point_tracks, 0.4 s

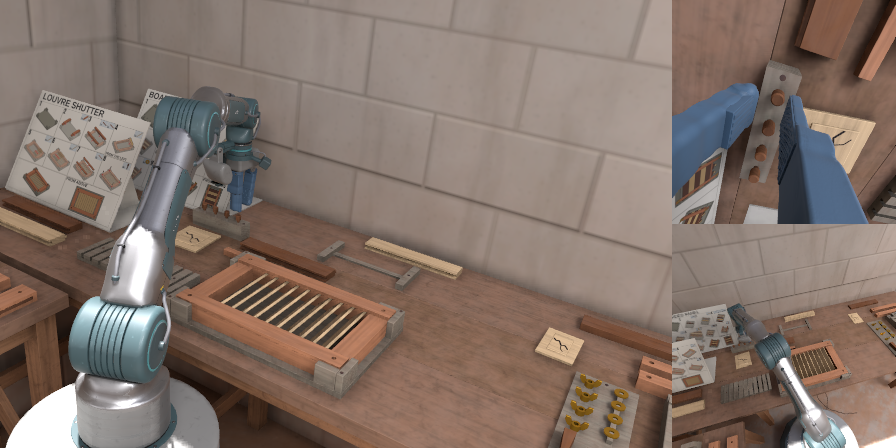R -257 -48 1652, -10 91 41, -50 31 -81, 24. Base. Camera 761, 10 -90 -42
0: (237.7, 161.0, 1.603)
1: (241.4, 202.2, 1.670)
2: (230.8, 207.1, 1.635)
base: (0.000, 0.000, 0.000)

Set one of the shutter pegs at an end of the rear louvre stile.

0: (237.7, 163.6, 1.604)
1: (241.3, 204.8, 1.671)
2: (230.8, 209.7, 1.636)
